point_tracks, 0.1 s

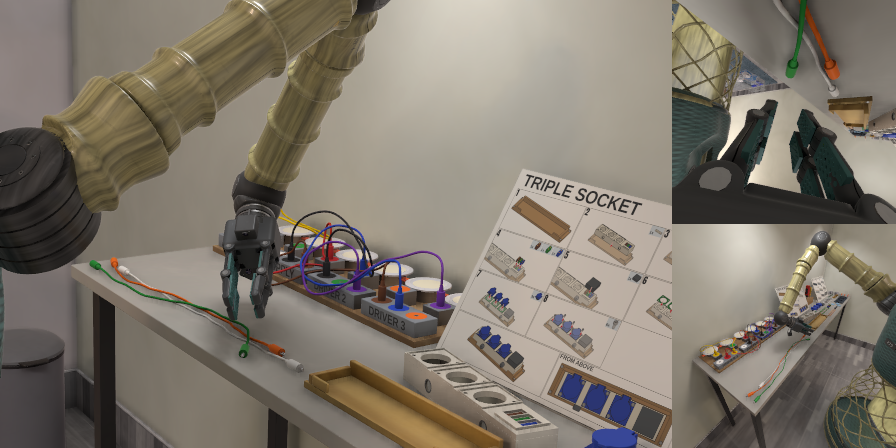R -134 110 1626, -4 70 -72, 99 -8 -13, 28. Camera 1422, 4 -97 -24
0: (251.4, 240.2, 1.712)
1: (227.7, 299.1, 1.629)
2: (259.5, 296.9, 1.623)

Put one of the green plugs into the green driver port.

0: (255.1, 259.1, 1.726)
1: (229.6, 312.5, 1.635)
2: (261.8, 313.0, 1.632)
